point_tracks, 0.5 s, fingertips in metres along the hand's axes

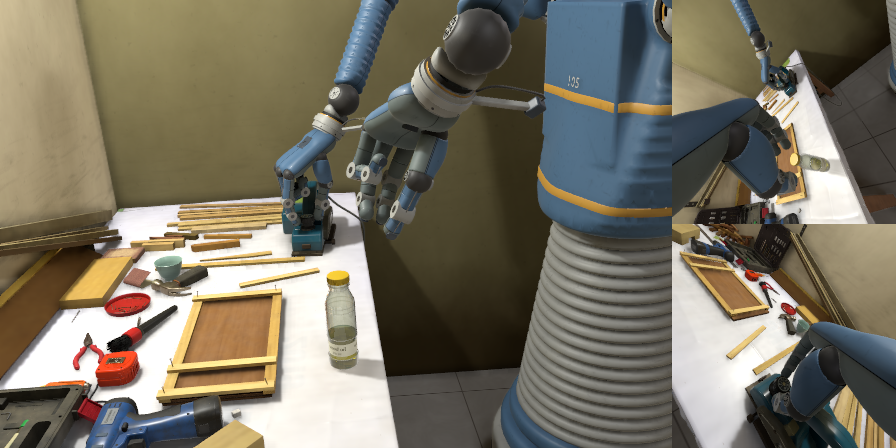R -77 -24 1641, 7 94 34, -89 21 -40, 21, tips 26 43 197, 28 106 200, 11 72 102, -19 68 91. L 78 -14 999, -31 93 22, 29 31 -91, 51, tips 27 -36 198, 41 -113 200, 11 -113 200, -18 -65 107. Camera 632, -7 -94 -34
0: (301.8, 169.3, 1.600)
1: (312.7, 212.1, 1.649)
2: (298.6, 215.2, 1.633)
3 thumb: (0.026, 0.043, 0.197)
4 index: (0.028, 0.106, 0.200)
5 middle: (0.011, 0.072, 0.102)
6 ring: (-0.019, 0.068, 0.091)
10: (409.3, 142.5, 0.973)
11: (392.4, 221.1, 0.967)
12: (376.6, 208.0, 1.031)
13 thumb: (0.027, -0.036, 0.198)
14 index: (0.041, -0.113, 0.200)
15 middle: (0.011, -0.113, 0.200)
16 ring: (-0.018, -0.065, 0.107)

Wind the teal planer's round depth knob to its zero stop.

0: (301.8, 169.3, 1.600)
1: (314.0, 213.6, 1.637)
2: (297.6, 213.5, 1.646)
3 thumb: (0.026, 0.040, 0.198)
4 index: (0.027, 0.110, 0.200)
5 middle: (0.011, 0.071, 0.113)
6 ring: (-0.019, 0.066, 0.104)
10: (409.1, 142.6, 0.973)
11: (392.3, 221.2, 0.967)
12: (376.4, 208.1, 1.031)
13 thumb: (0.027, -0.037, 0.198)
